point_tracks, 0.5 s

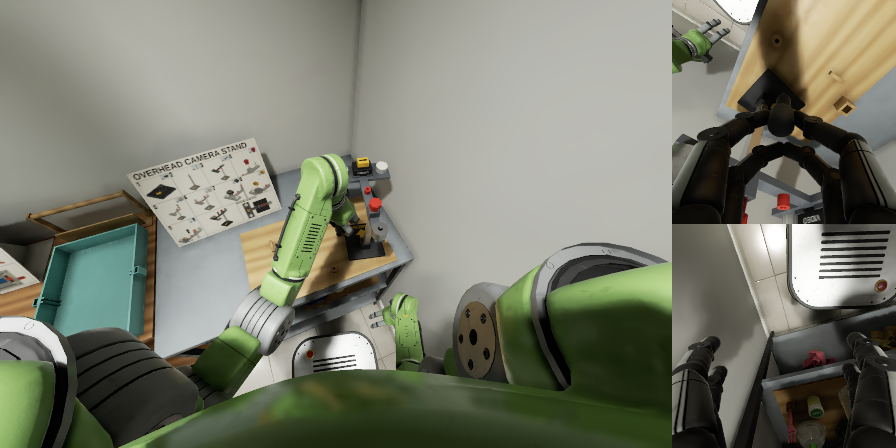R 223 400 941, 0 52 85, -99 11 -7, 126, tips 18 -74 147, 18 74 147, -18 74 147, -18 -74 147. L 18 -5 660, 16 33 93, -79 -52 33, 18, tips 18 14 146, 18 -20 147, -18 -5 142, -18 5 142. Base. Head -7 59. Camera 1660, 0 -52 -85
0: (394.6, 313.2, 0.839)
1: (405.0, 316.0, 0.946)
2: (371.0, 320.7, 0.936)
3: (0.018, -0.074, 0.147)
4: (0.018, 0.074, 0.147)
5: (-0.018, 0.074, 0.147)
6: (-0.018, -0.074, 0.147)
10: (334.5, 204.7, 0.548)
11: (336.0, 218.1, 0.666)
12: (346.3, 224.8, 0.654)
13: (0.018, 0.014, 0.146)
14: (0.018, -0.020, 0.147)
15: (-0.018, -0.005, 0.142)
16: (-0.018, 0.005, 0.142)
base: (0.000, 0.000, 0.000)
head: (-0.127, 1.024)

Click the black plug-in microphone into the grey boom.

0: (394.7, 313.1, 0.839)
1: (405.0, 315.8, 0.946)
2: (371.1, 320.6, 0.936)
10: (355.5, 156.2, 0.509)
11: (355.0, 180.6, 0.624)
12: (362.0, 184.5, 0.617)
13: (0.019, -0.018, 0.127)
14: (0.017, 0.028, 0.115)
15: (-0.018, 0.028, 0.119)
16: (-0.018, -0.028, 0.119)
